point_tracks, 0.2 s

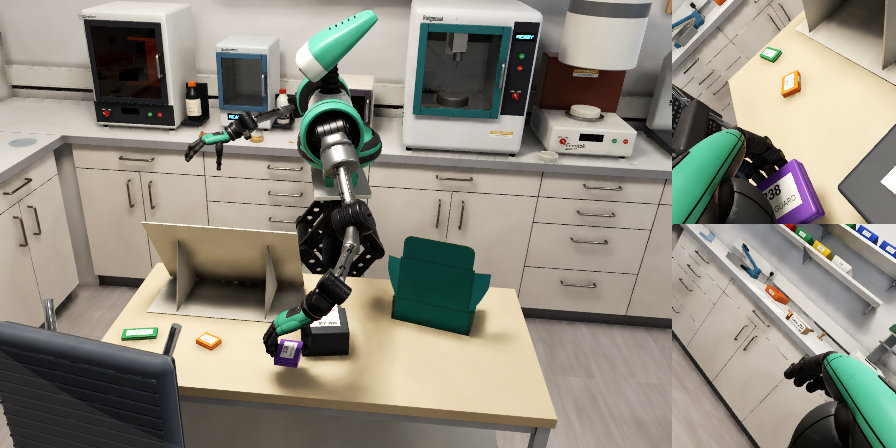R -484 -222 2149, -41 87 27, -84 -24 -49, 96, tips 15 -13 123, 21 105 124, 4 106 126, -13 107 122, -28 103 103. L -112 303 1431, -3 89 45, 99 9 -11, 53, tips 16 -13 125, 21 -80 125, 4 -81 125, -13 -81 122, -28 -78 109. Base. Camera 1818, 3 -89 -45
0: (214.0, 132.1, 2.116)
1: (217.4, 166.7, 2.177)
2: (187.2, 157.5, 2.120)
3: (0.015, -0.013, 0.123)
4: (0.021, 0.105, 0.124)
5: (0.004, 0.106, 0.126)
6: (-0.013, 0.107, 0.122)
7: (-0.028, 0.103, 0.103)
10: (288.9, 306.4, 1.378)
11: (303.7, 349.1, 1.427)
12: (274.3, 345.6, 1.436)
13: (0.016, -0.013, 0.125)
14: (0.021, -0.080, 0.125)
15: (0.004, -0.081, 0.125)
16: (-0.013, -0.081, 0.122)
17: (-0.028, -0.078, 0.109)
base: (0.000, 0.000, 0.000)

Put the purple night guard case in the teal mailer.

0: (212.5, 126.5, 2.116)
1: (216.8, 161.0, 2.179)
2: (186.5, 152.6, 2.122)
3: (0.015, -0.013, 0.122)
4: (0.022, 0.105, 0.124)
7: (-0.028, 0.105, 0.102)
10: (284.6, 297.3, 1.362)
11: (296.3, 340.2, 1.413)
12: (272.5, 338.0, 1.418)
13: (0.016, -0.033, 0.122)
14: (0.021, -0.069, 0.125)
15: (0.004, -0.075, 0.124)
16: (-0.012, -0.078, 0.122)
